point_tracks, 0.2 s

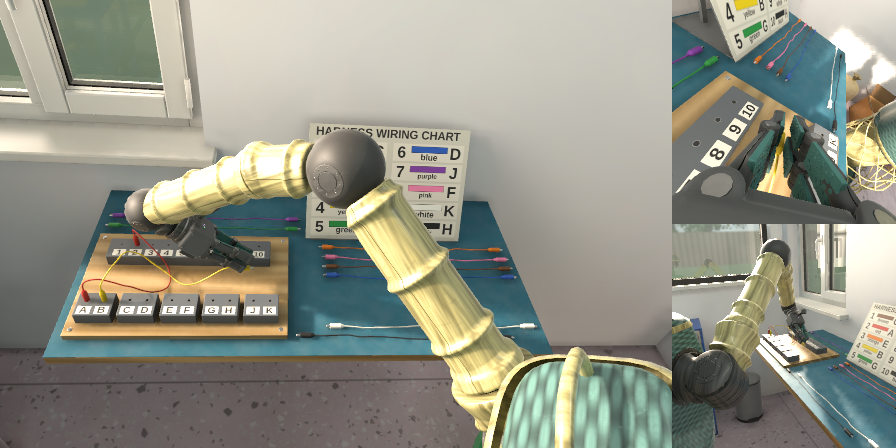R -215 78 1102, 72 46 53, 24 54 -81, 10. Base. Camera 931, 10 -72 -69
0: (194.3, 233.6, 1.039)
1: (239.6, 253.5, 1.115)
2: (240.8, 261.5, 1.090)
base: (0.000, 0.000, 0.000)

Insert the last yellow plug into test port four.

0: (193.3, 222.2, 1.028)
1: (233.2, 248.4, 1.108)
2: (235.4, 252.6, 1.092)
